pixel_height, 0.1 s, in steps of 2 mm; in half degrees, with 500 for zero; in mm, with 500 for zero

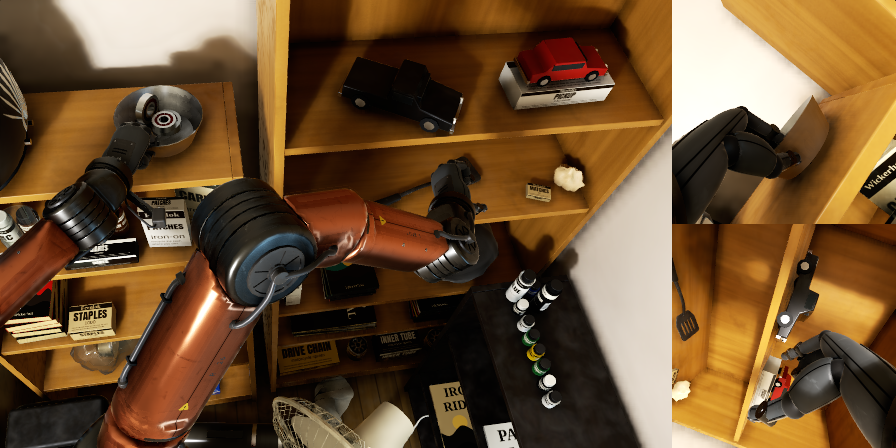R 285 755 551, 72 53 44, -44 -14 89, 46, tips 13 -2 104, 13 77 107, 5 37 62, -8 34 55. L -224 783 608, 10 82 57, -15 58 -80, 0, tips 12 -33 104, 17 -43 105, 2 -42 105, -10 -46 101. Camera 2214, 8 85 52, 100 -10 0

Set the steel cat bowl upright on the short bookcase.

R467185730t500500500i500503498m500499500r500500500 L151149714501500500501t503466480i499521489m503510494r501503499
